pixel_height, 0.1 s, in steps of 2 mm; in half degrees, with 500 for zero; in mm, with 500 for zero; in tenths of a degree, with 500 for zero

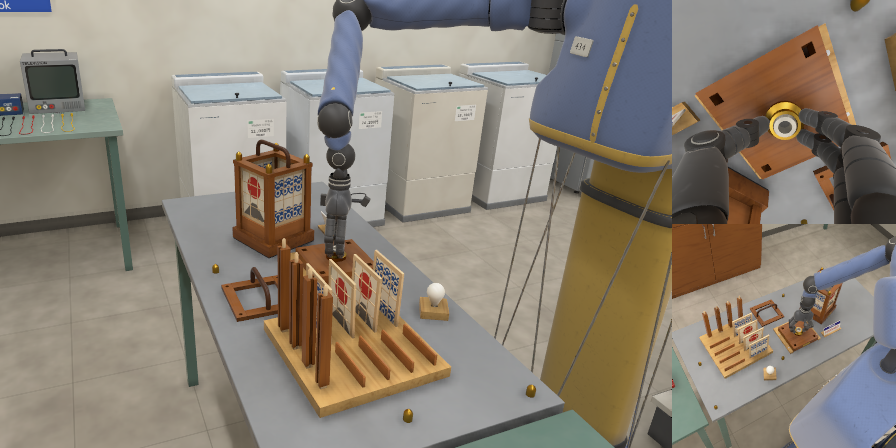R 30 749 1467, -1 100 -5, -12 -5 -99, 36, tips 0 -30 176, 15 29 177, -15 28 177. Base. Camera 1620, 2 42 91, 100 -4 0

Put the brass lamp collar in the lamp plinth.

R336246435500500500505t500498500i500503500m500503500 B500500500
